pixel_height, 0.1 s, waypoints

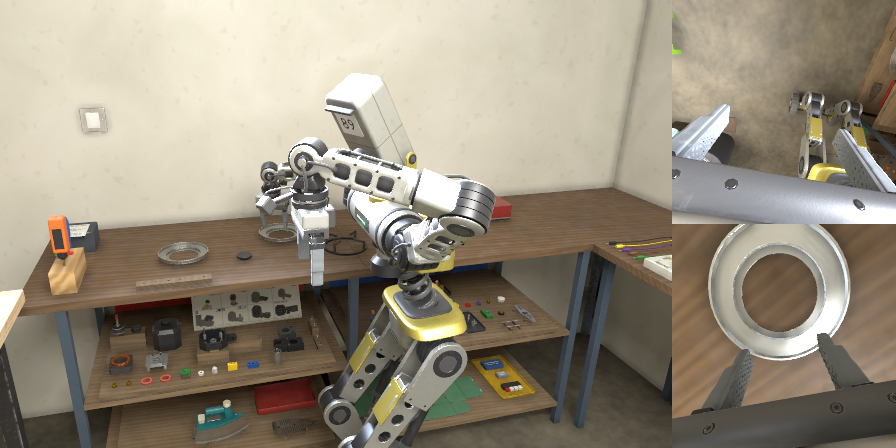R -219 721 1908, 4 98 18, 98 0 -20, 69. L -47 445 959, 0 100 0, -25 0 97, 110. Base. Camera 789, 0 35 94, 100 -1 0

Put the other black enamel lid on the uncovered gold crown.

R269227062500500500500 L310264344 B499500500
